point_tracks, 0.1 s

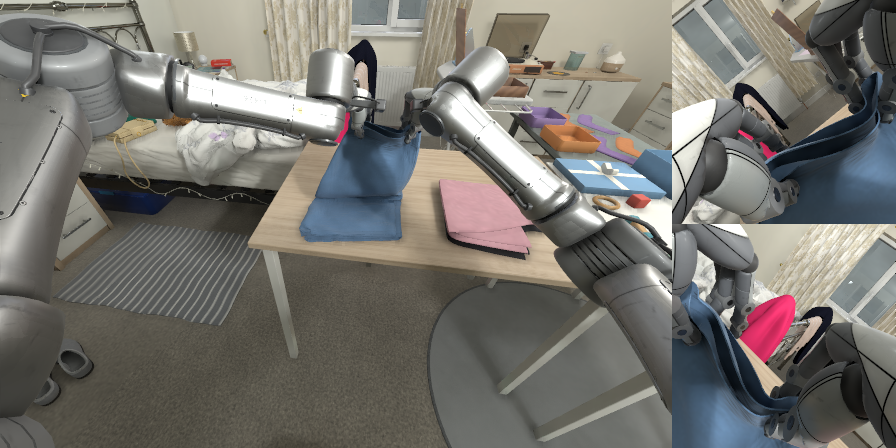R 176 -225 657, -7 49 87, -19 -86 47, 1, tips 16 37 136, 26 52 135, 8 56 136, -11 52 132. L 61 -226 660, 11 50 86, -30 84 -45, 13, tips 19 -49 131, 24 -98 138, 6 -59 138, -11 -76 132. Base. Camera 1254, 0 -76 -65
0: (423.0, 88.0, 0.553)
1: (406.9, 135.9, 0.652)
2: (404.2, 130.2, 0.662)
3: (0.016, 0.037, 0.136)
4: (0.026, 0.052, 0.135)
5: (0.008, 0.056, 0.136)
6: (-0.011, 0.052, 0.132)
10: (357.3, 87.7, 0.557)
11: (357.5, 137.3, 0.653)
12: (360.8, 128.4, 0.667)
13: (0.019, -0.049, 0.131)
14: (0.024, -0.098, 0.138)
15: (0.006, -0.059, 0.138)
16: (-0.011, -0.076, 0.132)
base: (0.000, 0.000, 0.000)

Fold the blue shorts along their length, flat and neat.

0: (418.5, 78.8, 0.580)
1: (405.0, 128.3, 0.674)
2: (402.4, 123.5, 0.685)
3: (0.019, 0.064, 0.125)
4: (0.021, 0.039, 0.130)
5: (0.006, 0.048, 0.132)
10: (358.0, 78.4, 0.583)
11: (357.7, 127.8, 0.676)
12: (359.7, 123.1, 0.686)
13: (0.019, -0.061, 0.126)
15: (0.006, -0.045, 0.132)
